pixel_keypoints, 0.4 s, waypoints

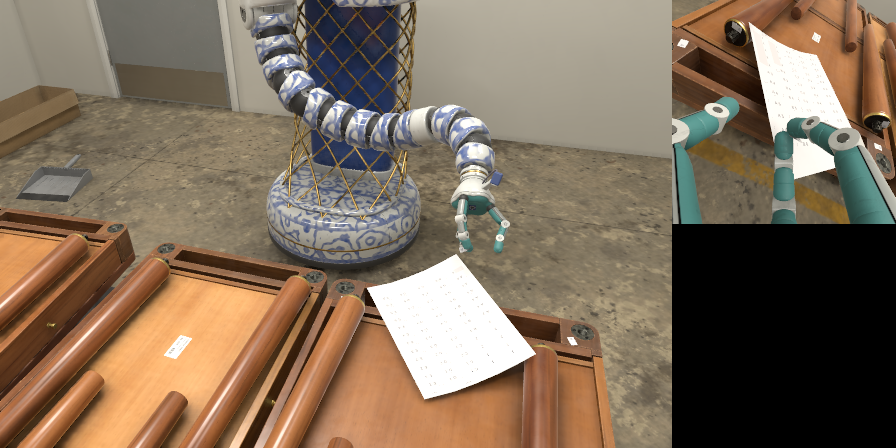R 277 43 1085, -16 88 -44, -97 -5 25, 31, tips 0 -54 146, 10 6 147, -5 2 145. Camera 834, -2 -83 -55

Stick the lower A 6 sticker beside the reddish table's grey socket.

R562416481562492484542491490t500500500i500500500m501500500
